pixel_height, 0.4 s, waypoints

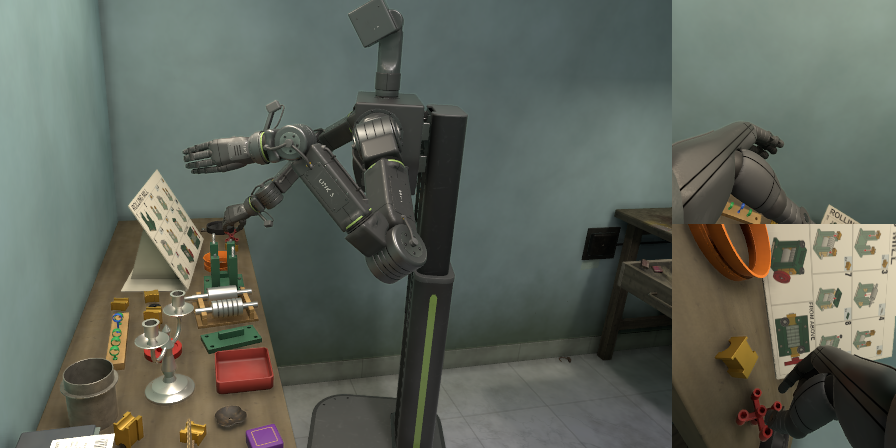R -315 634 1709, -24 78 58, -94 -3 -35, 13, tips 13 21 105, 13 57 105, 5 37 62, -8 34 55, -18 33 50. L -249 246 1118, -59 31 75, 78 -1 62, 81, tips 13 10 103, 18 -89 104, 3 -89 105, -11 -90 102, -24 -88 86. Base. Camera 689, 2 33 94, 100 -5 0

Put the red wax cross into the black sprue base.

R231234027502501503500t500500500i501499500m500500500r500500500l500500500 L209151443
